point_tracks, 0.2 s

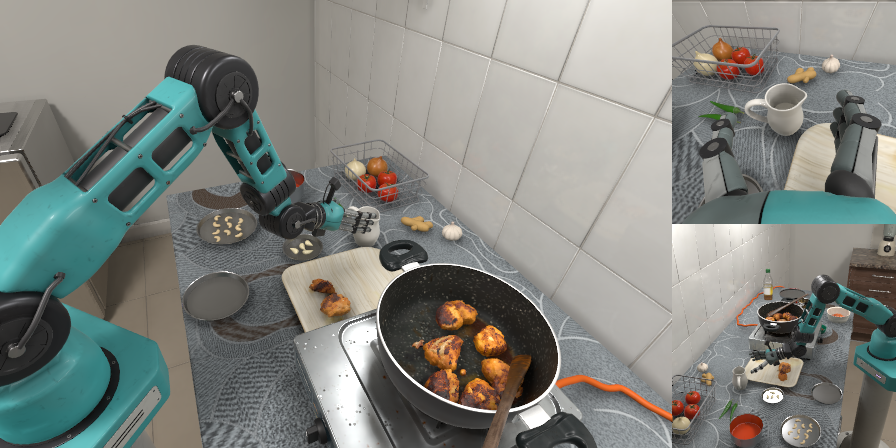R 39 -30 935, 66 -9 75, 69 46 -56, 104, tips 0 -60 122, 19 59 123, 0 59 123, -19 59 123. Camera 680, 3 -79 -61
0: (317.2, 214.3, 0.845)
1: (333.3, 200.6, 0.969)
2: (368.8, 222.3, 0.900)
3: (0.000, -0.060, 0.122)
4: (0.019, 0.059, 0.123)
5: (0.000, 0.059, 0.123)
6: (-0.019, 0.059, 0.123)

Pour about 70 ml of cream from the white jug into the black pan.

0: (317.3, 215.0, 0.845)
1: (333.5, 201.3, 0.969)
2: (368.6, 222.8, 0.901)
3: (0.000, -0.058, 0.122)
4: (0.019, 0.057, 0.123)
5: (0.000, 0.057, 0.123)
6: (-0.019, 0.057, 0.123)
